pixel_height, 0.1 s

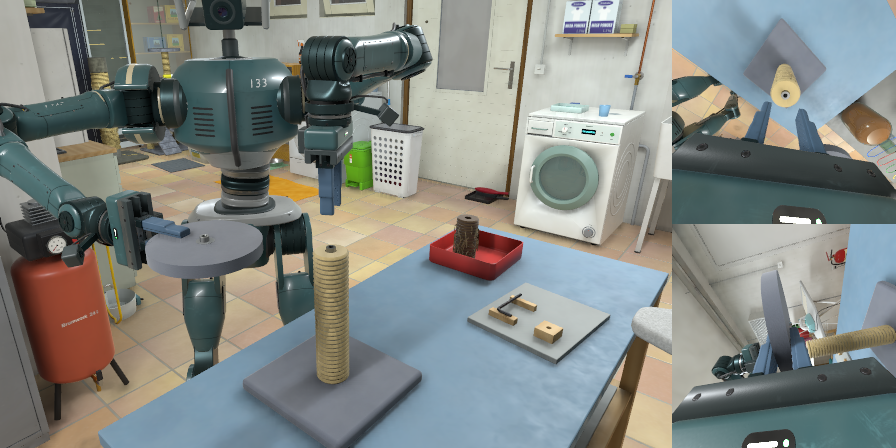R -229 280 660, 89 1 -46, -1 100 1, 18. L -10 243 720, 0 100 0, -23 0 -97, 35. Base. Camera 587, 0 36 93, 100 1 0

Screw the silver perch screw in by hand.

R208234298500496500482 L330201344500447500500 B500500500
